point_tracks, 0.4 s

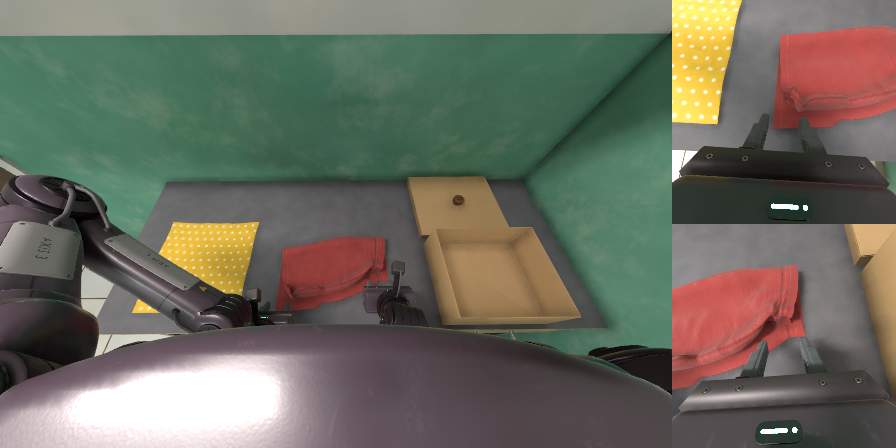R 120 167 612, 0 -7 100, 100 0 0, 46. L -152 215 580, 0 -6 100, 100 0 0, 43. Base. Head 0 58. Camera 672, 0 -53 -85
0: (389.9, 302.5, 0.492)
1: (367.0, 284.0, 0.612)
2: (391.1, 284.0, 0.612)
10: (261.2, 331.0, 0.460)
11: (288.5, 306.1, 0.580)
12: (264.3, 306.1, 0.580)
base: (0.000, 0.000, 0.000)
head: (0.000, 1.013)

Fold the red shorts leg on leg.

0: (390.3, 301.7, 0.491)
1: (367.3, 283.3, 0.611)
2: (391.5, 283.3, 0.611)
10: (261.0, 330.8, 0.459)
11: (288.4, 305.9, 0.579)
12: (264.1, 305.8, 0.579)
